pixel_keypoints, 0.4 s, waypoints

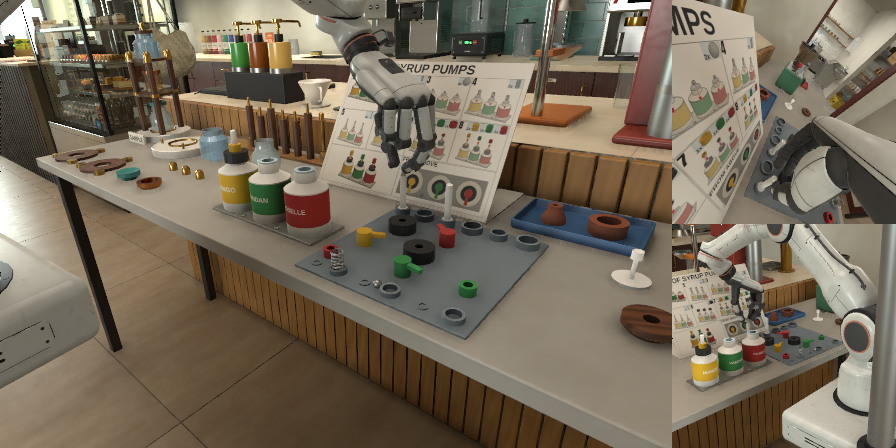R 124 -119 809, 4 91 41, 67 28 -69, 19, tips 21 47 177, 34 87 178, 9 87 177, -14 57 94, -30 55 84. Base. Camera 338, -4 -91 -41

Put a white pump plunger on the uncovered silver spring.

R567345527556436526574444523t500500500i500500500r500501499l500500500 B500500500
